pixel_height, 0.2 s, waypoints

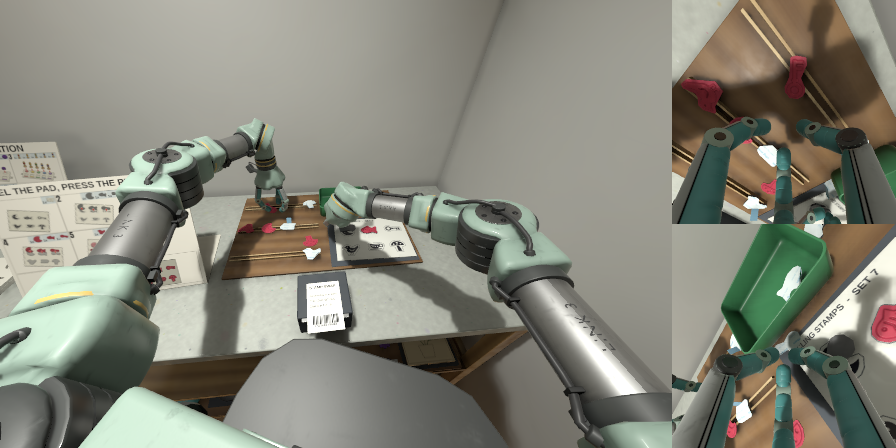R 0 482 569, -12 74 66, 20 67 -71, 13, tips 0 -15 147, 12 8 147, -13 7 147. L -206 475 613, 1 100 0, 9 0 100, 35, tips 0 25 147, 22 -13 147, -22 -13 147. Base. Camera 539, 0 67 74, 100 0 0

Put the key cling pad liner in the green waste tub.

R335214096494482495503t500499500i502501500m498501500 L275205065500499500481t500492500i493504500m508505499 B500500500
